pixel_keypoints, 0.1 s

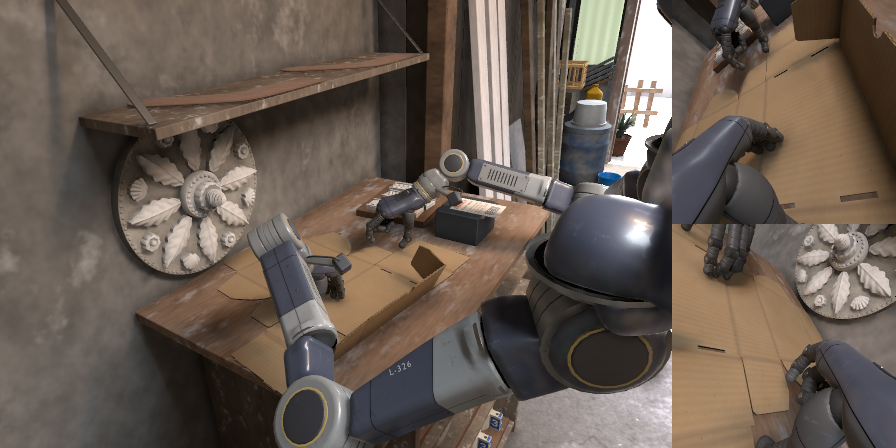R 119 43 1148, -21 87 45, -96 -10 -25, 42, tips 16 6 122, 15 82 118, 6 44 74, -10 41 66, -21 39 60. L -20 164 931, 6 89 45, -43 43 -79, 96, tips 15 12 123, 21 -106 124, 4 -103 126, -13 -107 122, -28 -104 102. Base. Camera 559, -6 -90 -42

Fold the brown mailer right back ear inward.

R560454500556522499536519502t500512491i501494497m500500499r500500499l500500500 L484551506476656505501609501t500500500i500500500m498496500r500500500 B500500500
